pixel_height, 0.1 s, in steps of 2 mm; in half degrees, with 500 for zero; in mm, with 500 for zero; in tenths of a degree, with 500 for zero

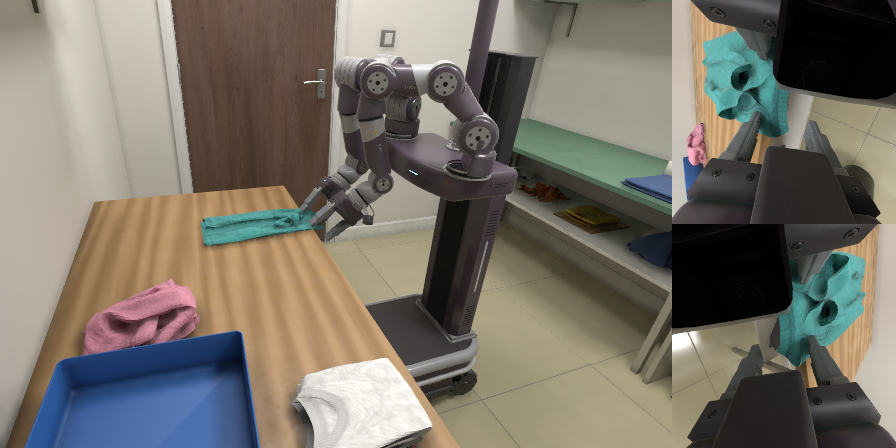R -47 556 1142, -62 68 -40, -64 -73 -25, 64. L -13 556 1055, -73 67 -12, 63 73 25, 64. Base. Camera 1326, 2 45 89, 100 -5 0

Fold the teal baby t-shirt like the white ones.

R310214385501500498488 L320227385501500498488 B500500500
